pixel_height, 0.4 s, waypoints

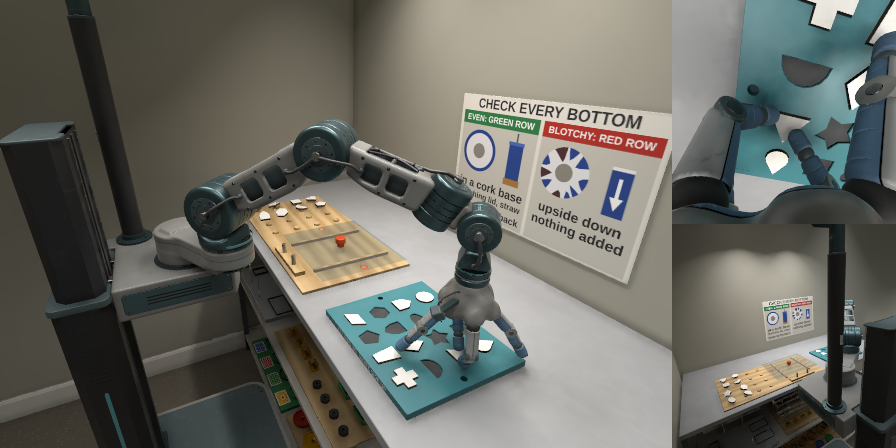R 234 525 588, 0 100 0, 8 0 100, 21, tips 0 -20 157, 115 0 146, 0 20 157, -111 0 148. Base. Camera 558, -1 40 92, 100 1 0

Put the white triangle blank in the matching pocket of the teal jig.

R460348037500500500511t500495501i508500492m500506501r488500490 B500500500
